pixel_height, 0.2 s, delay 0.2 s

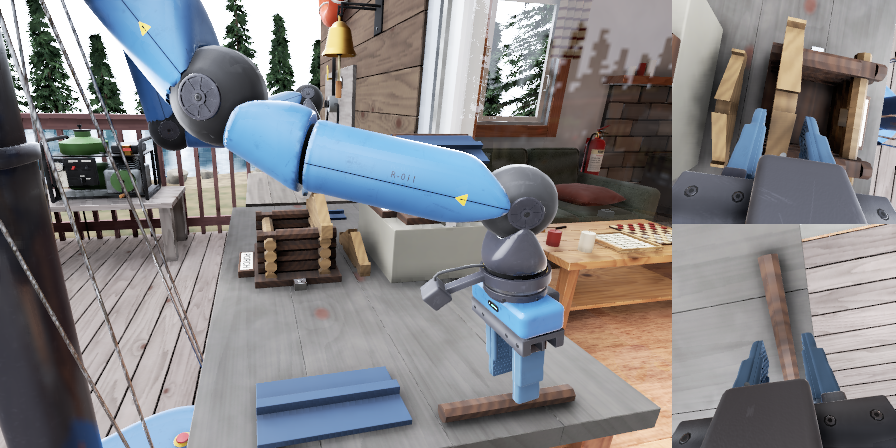R 221 312 373, 17 99 3, 21 0 -98, 36. L -44 191 842, 11 87 -49, -98 0 -21, 37. Base. Camera 362, 1 31 95, 100 -2 0

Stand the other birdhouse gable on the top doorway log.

R512376050500500500500 L326175200506500500500 B500500500
